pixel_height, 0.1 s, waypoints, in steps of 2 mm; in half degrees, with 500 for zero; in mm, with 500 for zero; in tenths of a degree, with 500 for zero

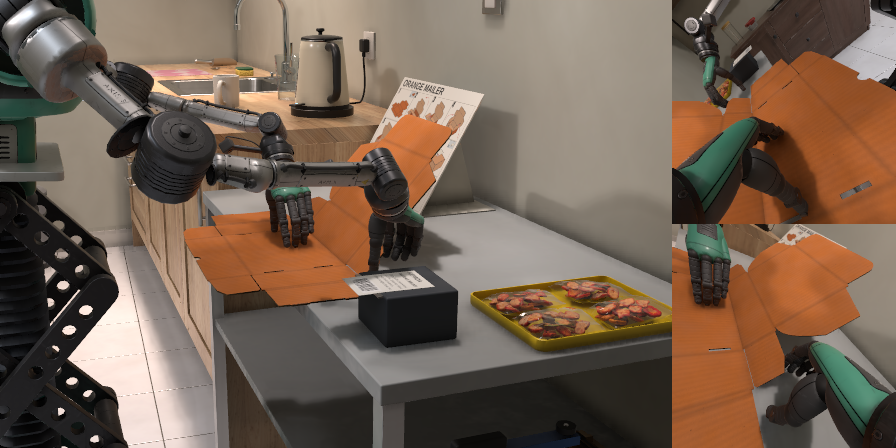R 78 440 1386, -12 98 17, 41 -10 91, 60, tips 15 9 125, 21 84 125, 4 84 125, -12 85 122, -27 87 109. L -108 463 1628, 1 100 -1, -33 2 94, 96, tips 15 12 123, 21 -104 125, 4 -105 125, -12 -107 122, -28 -104 102. Base. Camera 1249, 0 26 96, 100 0 0

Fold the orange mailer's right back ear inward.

R369256408498504501501t500500500i500501500m500500500r500500500l500500500 L280240385501499501500t501500500i500498500m500499500r500500500l500500500 B500500500
